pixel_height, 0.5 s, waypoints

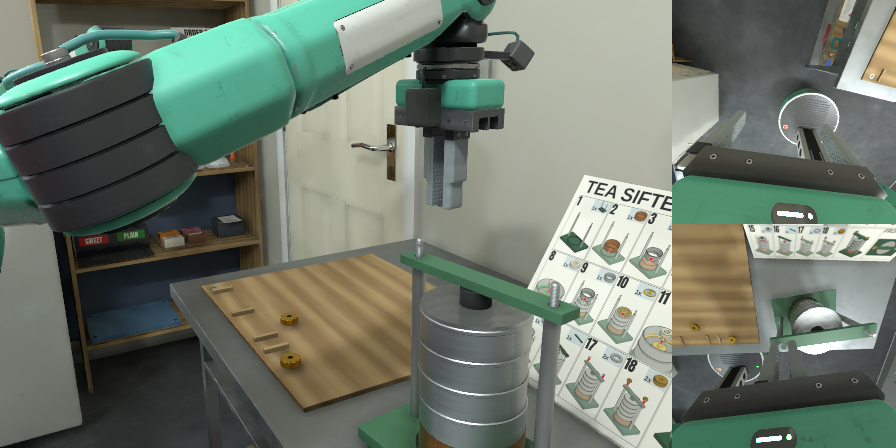R 114 131 595, 0 100 1, 58 1 -81, 14. L -475 144 1245, 0 100 0, 51 0 -86, 110. Base. Camera 419, -1 26 97, 100 2 0

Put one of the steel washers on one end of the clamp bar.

R557231284500501499486 L120142275500500500500 B500500500
